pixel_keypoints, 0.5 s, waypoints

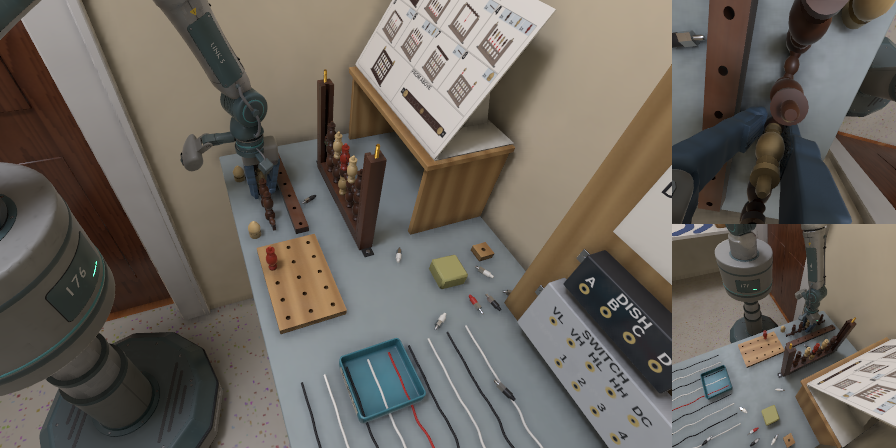R -202 -84 979, -4 68 74, -95 21 -25, 23. Camera 690, 4 -67 -74

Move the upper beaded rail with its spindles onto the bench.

R414392497431446499410452495
